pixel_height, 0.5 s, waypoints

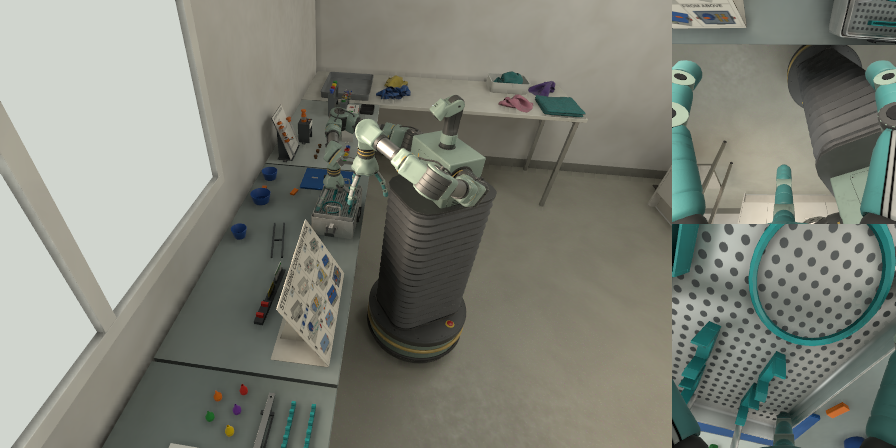R 6 1047 1476, 1 100 -1, -98 1 20, 142, tips 0 -102 130, 95 55 130, -94 54 132. L 114 800 1194, 0 100 0, -37 0 93, 142, tips 0 82 147, 71 -41 147, -71 -41 147. Base. Camera 1143, 1 63 78, 100 -2 0

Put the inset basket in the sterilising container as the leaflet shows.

R333209048500500500500t500468467i505514481m494515480 L362190343 B500500500
